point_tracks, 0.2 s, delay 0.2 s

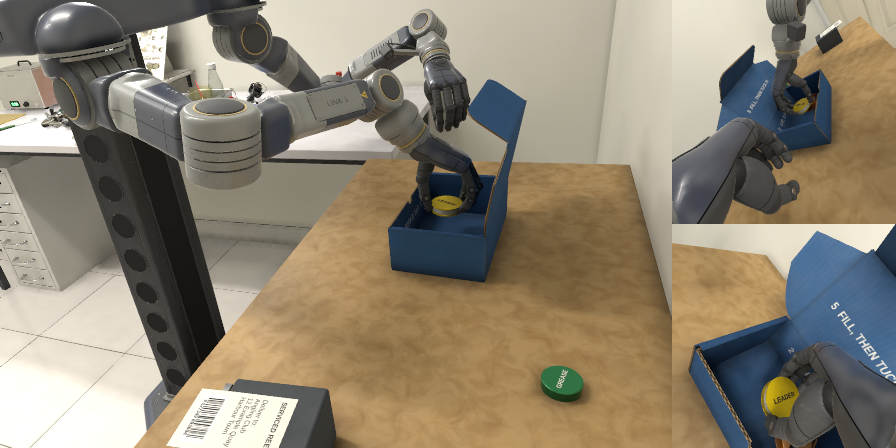R 197 -39 925, 11 88 46, 99 -12 -1, 43, tips 15 16 124, 21 74 126, 4 75 125, -13 69 122, -28 71 109. L 221 -210 1098, 13 97 22, -3 -21 98, 23, tips 15 -28 124, 21 -66 126, 4 -66 126, -12 -66 121, -28 -68 109. Base. Camera 1246, -12 -88 -46
0: (444.8, 136.3, 0.870)
1: (428.0, 202.9, 0.925)
2: (463.3, 198.7, 0.925)
3: (0.015, 0.016, 0.124)
4: (0.021, 0.074, 0.126)
5: (0.004, 0.075, 0.125)
6: (-0.013, 0.069, 0.122)
7: (-0.028, 0.071, 0.109)
10: (434.7, 65.0, 1.072)
11: (437.4, 123.4, 1.118)
12: (442.0, 123.9, 1.077)
13: (0.015, -0.028, 0.124)
14: (0.021, -0.066, 0.126)
15: (0.004, -0.066, 0.126)
16: (-0.012, -0.066, 0.121)
17: (-0.028, -0.068, 0.109)
base: (0.000, 0.000, 0.000)

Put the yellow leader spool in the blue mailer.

0: (445.2, 162.6, 0.890)
1: (433.1, 225.7, 0.946)
2: (459.4, 222.4, 0.946)
3: (0.015, 0.034, 0.121)
4: (0.020, 0.063, 0.123)
5: (0.004, 0.068, 0.124)
6: (-0.012, 0.067, 0.122)
10: (434.7, 64.9, 1.071)
11: (437.4, 123.3, 1.118)
12: (442.0, 123.9, 1.076)
15: (0.004, -0.065, 0.126)
